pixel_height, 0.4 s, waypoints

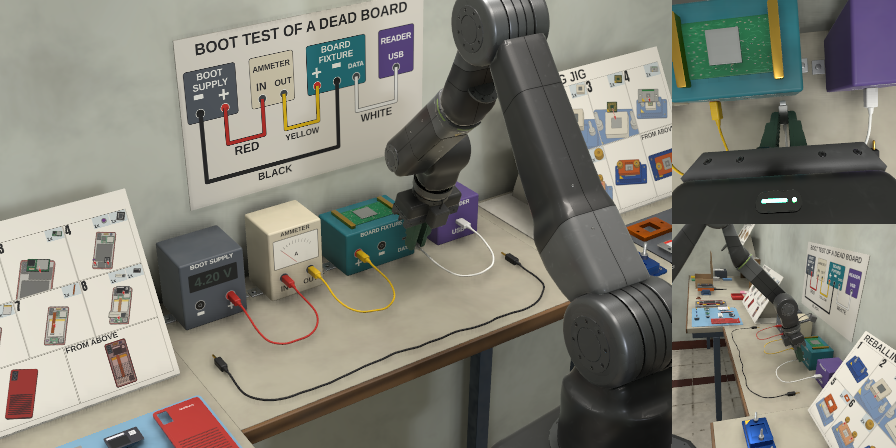R 120 914 1632, -18 94 29, 86 0 52, 12. Camera 968, -1 47 88, 100 3 0

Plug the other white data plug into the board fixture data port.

R412237054500500500488
